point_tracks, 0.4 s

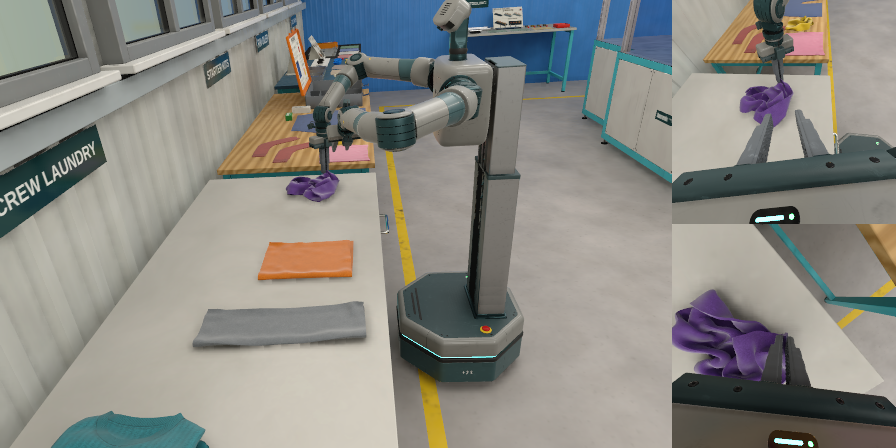R -51 -249 2198, 3 90 44, 82 -27 51, 6. L 17 -293 1809, -12 22 97, 98 -15 15, 39. Base. Camera 1632, -6 -89 -46
0: (322.9, 144.1, 2.146)
1: (321.6, 169.9, 2.192)
2: (326.3, 168.7, 2.205)
10: (343.6, 133.6, 1.693)
11: (346.9, 145.3, 1.814)
12: (331.8, 147.2, 1.805)
base: (0.000, 0.000, 0.000)

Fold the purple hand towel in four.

0: (321.7, 128.1, 2.099)
1: (320.0, 154.8, 2.144)
2: (324.9, 153.7, 2.157)
